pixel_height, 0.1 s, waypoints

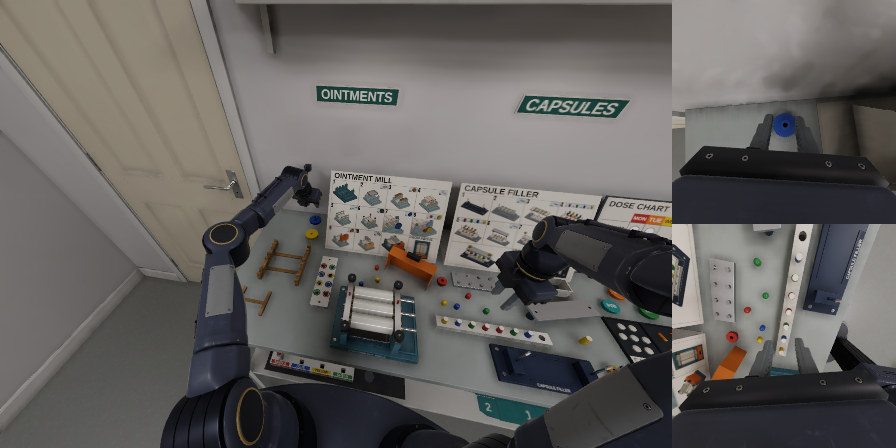R 414 532 287, 0 100 0, 8 0 -100, 31. L -98 609 758, 17 87 47, 94 0 -34, 31. Base. Camera 707, 0 69 72, 100 0 0

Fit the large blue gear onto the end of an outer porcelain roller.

R501297174500500500500 L313211051500500500500 B500500500
